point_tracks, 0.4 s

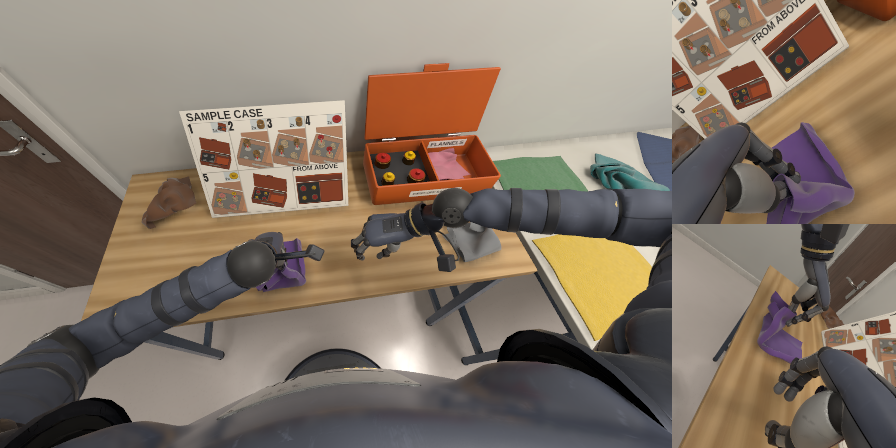R 85 72 629, -14 52 85, -99 -11 -10, 28, tips 15 25 124, 23 68 125, 6 69 125, -10 40 66, -22 39 60. L -134 97 634, 1 60 80, 17 78 -60, 0, tips 14 -43 125, 24 -50 126, 6 -49 125, -10 -43 56, -22 -42 51. Base. Head -8 58. Camera 1525, 0 -53 -85
0: (385.5, 228.2, 0.528)
1: (380.1, 254.2, 0.631)
2: (360.4, 252.3, 0.627)
3: (0.015, 0.025, 0.124)
4: (0.023, 0.068, 0.125)
5: (0.006, 0.069, 0.125)
6: (-0.010, 0.040, 0.066)
7: (-0.022, 0.039, 0.060)
10: (269.2, 234.8, 0.539)
11: (279.9, 266.7, 0.628)
12: (279.5, 259.5, 0.640)
13: (0.014, -0.043, 0.125)
14: (0.024, -0.050, 0.126)
15: (0.006, -0.049, 0.125)
16: (-0.010, -0.043, 0.056)
17: (-0.022, -0.042, 0.051)
base: (0.000, 0.000, 0.000)
head: (-0.139, 1.013)

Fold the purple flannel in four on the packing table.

3: (0.015, 0.024, 0.124)
10: (269.5, 215.5, 0.583)
11: (279.6, 256.7, 0.649)
12: (279.7, 251.1, 0.665)
13: (0.022, -0.085, 0.098)
14: (0.017, -0.027, 0.114)
15: (0.004, -0.030, 0.112)
16: (-0.011, -0.042, 0.056)
17: (-0.021, -0.042, 0.051)
